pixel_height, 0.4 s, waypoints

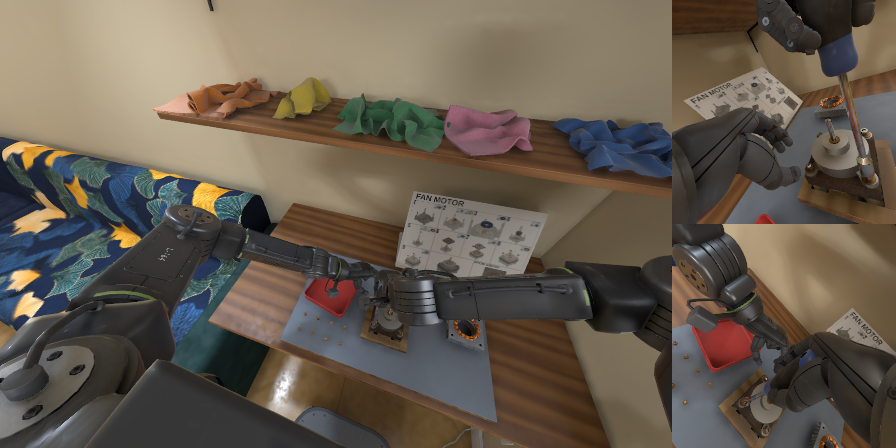R 106 509 252, -9 100 -4, 7 5 100, 20, tips 12 22 104, 20 53 105, 5 56 105, -8 36 46, -18 35 43. L 107 616 331, 42 89 -18, -87 33 -37, 26, tips 12 -20 104, 20 -59 106, 5 -58 105, -8 -34 55, -18 -33 50. Base. Camera 753, 0 71 70, 100 0 0

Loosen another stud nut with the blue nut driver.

R379298241499436500485t501510497i500498500m501494497r500499500l500500500 L371288137500500500501t500500500i500500499m500500500r500500499l500500499 B500500500
